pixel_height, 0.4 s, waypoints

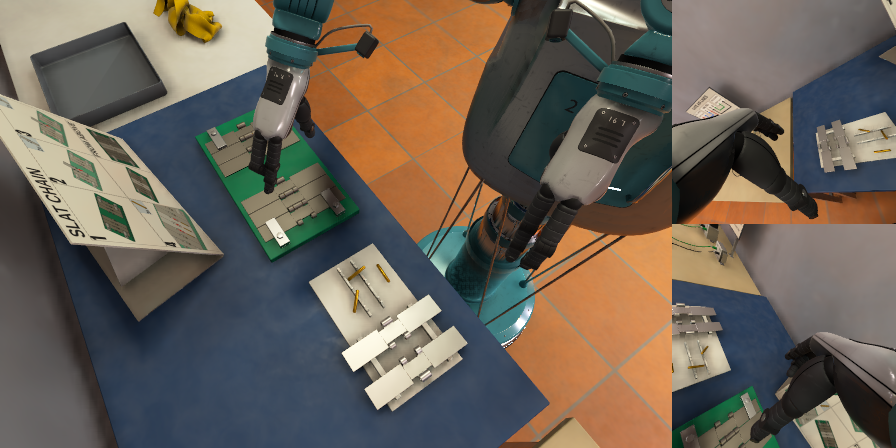R -80 455 371, 0 100 0, -50 0 -87, 87, tips 15 -12 123, 19 106 124, 4 74 119. L 216 381 225, 0 100 0, 50 0 87, 96, tips 15 12 123, 21 -106 124, 4 -106 125. Base. Camera 702, -2 87 49, 100 2 0

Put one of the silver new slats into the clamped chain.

R288156247500500500485t500500500i498500500m502469459 L534213322 B500501500
